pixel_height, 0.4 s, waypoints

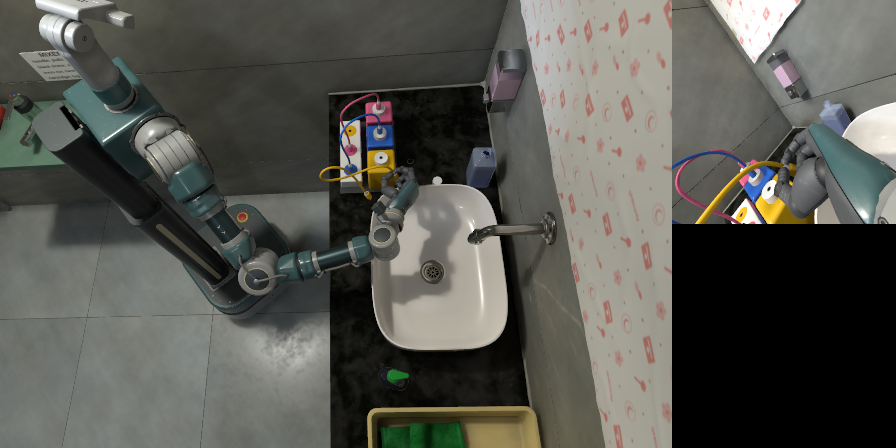R 40 1147 620, -33 29 90, 92 -10 37, 0, tips 17 37 106, 19 54 108, 7 45 63, -12 50 90, -21 42 51. Base. Camera 1348, -9 92 38, 100 10 0

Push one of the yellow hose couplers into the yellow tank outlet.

R392169201500500500501t502513493i503487492m500500500r501491504l500500499 B500500500
